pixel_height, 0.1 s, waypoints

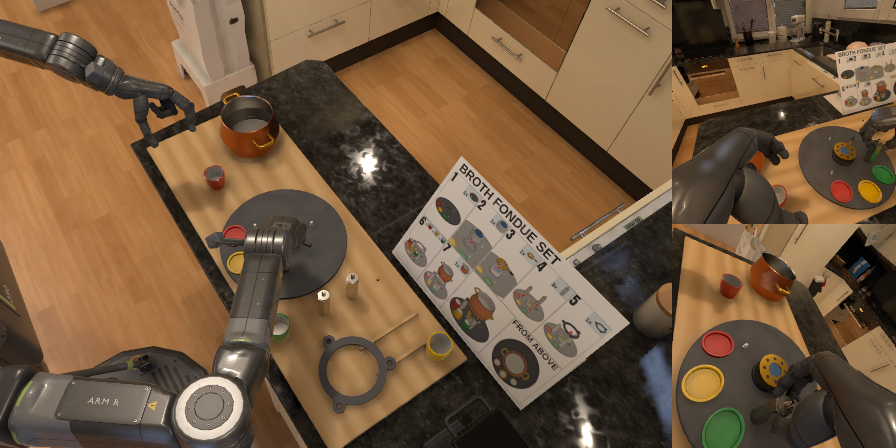R -110 973 554, 0 100 0, 14 0 99, 17, tips 16 30 124, 24 62 125, 6 63 125, -9 41 57, -21 41 52. L -332 828 750, 29 85 -44, -84 0 -55, 66, tips 15 -7 125, 24 -87 126, 6 -87 125, -10 -40 66, -22 -39 59. Base. Camera 1074, 0 84 54, 100 0 0

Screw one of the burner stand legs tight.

R280251101500572500485t501512497i499494498m500492497r499501498l500500500 L171132246500500500501t500500500i500500500m500500500r500500500l501500499 B500500499
